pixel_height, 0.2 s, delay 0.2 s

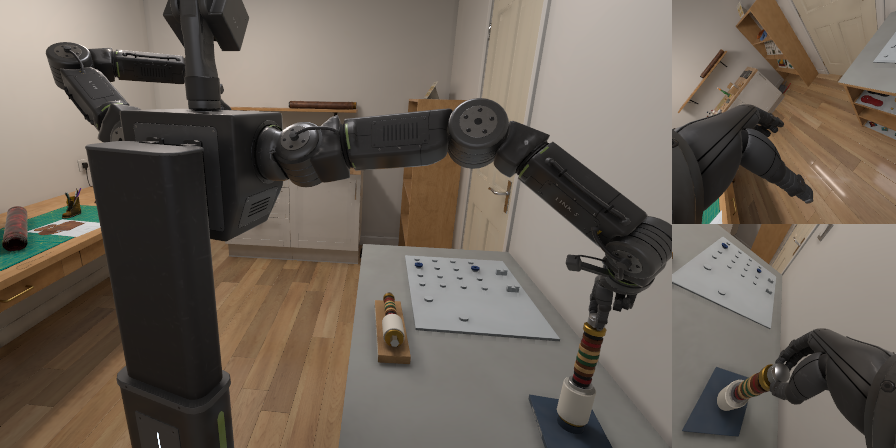R 479 373 602, 0 100 0, 50 0 87, 19, tips 11 23 104, 20 56 105, 5 54 104, -8 34 54, -18 32 49. L -355 113 1258, 0 100 0, -38 0 -92, 81, tips 13 10 103, 18 -89 104, 3 -89 105, -11 -90 102, -24 -88 86. Base. Camera 626, 1 31 95, 100 -2 0

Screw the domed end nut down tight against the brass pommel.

R597318254500611500484t505524491i499486496m499489496r500500497l500500497 L223131513500500500500
